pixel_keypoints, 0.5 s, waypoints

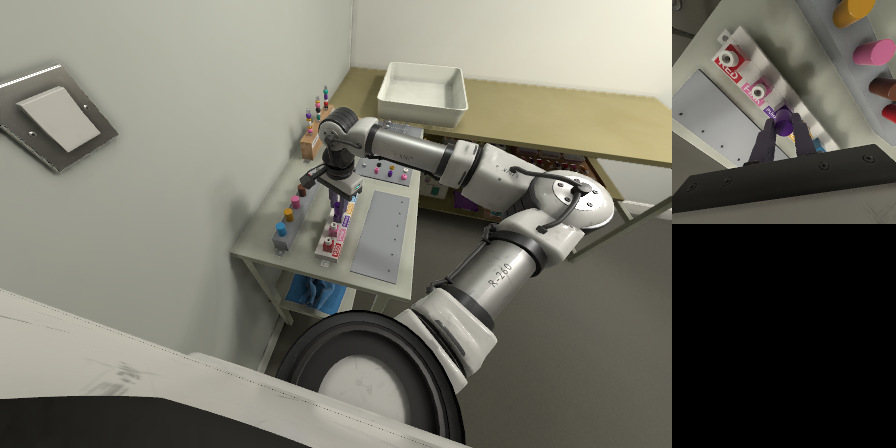R 7 -49 616, 0 61 79, -74 -53 41, 23. Camera 544, 0 -61 -79

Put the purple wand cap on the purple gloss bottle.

R502422505499480502504467506
